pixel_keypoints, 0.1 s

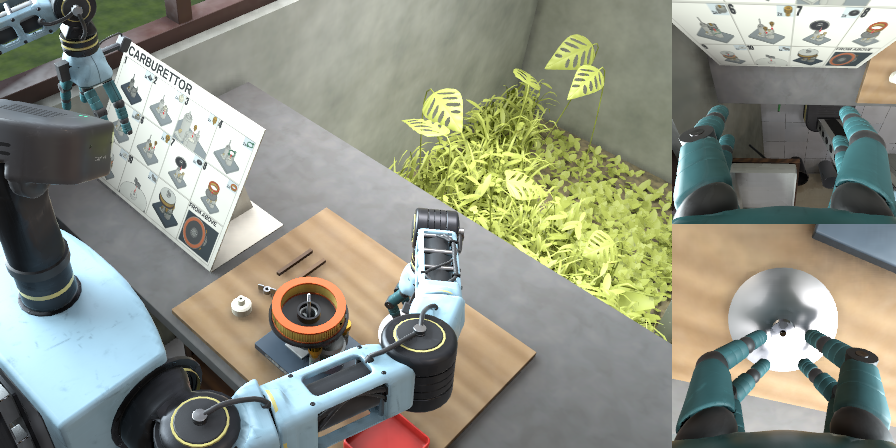R 147 169 1303, -4 72 69, -90 -32 29, 38, tips 18 -25 131, 19 29 131, -19 24 131, -19 -24 131. L -425 -192 1306, -4 73 69, 73 49 -48, 112, tips 19 66 131, 19 -66 131, -19 -66 131, -19 66 131. Base. Camera 1054, 4 -72 -69

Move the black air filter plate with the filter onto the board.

R580550472585632472560611475t500504500i500497500m500497500r500503500 L248248500283361500240314500 B500500500
